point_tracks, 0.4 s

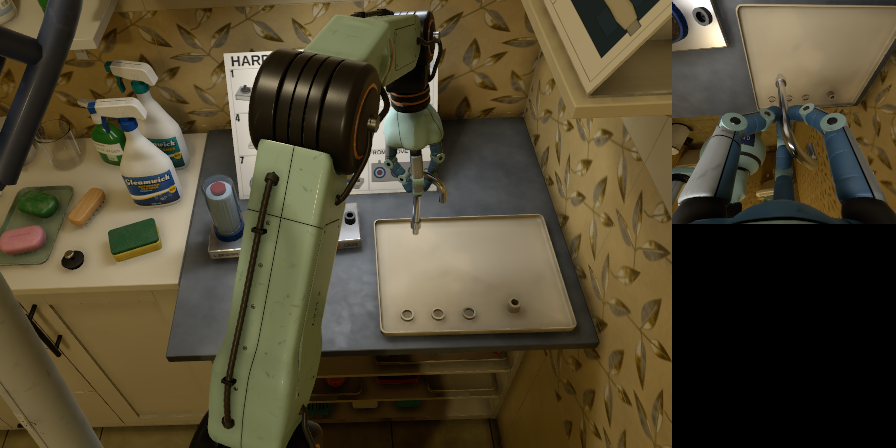R 135 -64 965, 14 79 59, 85 21 -48, 6, tips 0 -11 146, 11 7 146, -7 5 146. Base. Camera 910, -4 -64 -77
0: (411.1, 120.6, 0.894)
1: (408.8, 183.7, 0.971)
2: (423.0, 186.4, 0.959)
3: (0.000, -0.011, 0.146)
4: (0.011, 0.007, 0.146)
5: (-0.007, 0.005, 0.146)
base: (0.000, 0.000, 0.000)

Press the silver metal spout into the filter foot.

0: (363.5, 103.4, 0.943)
1: (360.5, 165.5, 1.018)
2: (368.6, 170.3, 1.003)
3: (0.000, 0.005, 0.137)
4: (-0.009, -0.007, 0.132)
5: (0.010, -0.006, 0.133)
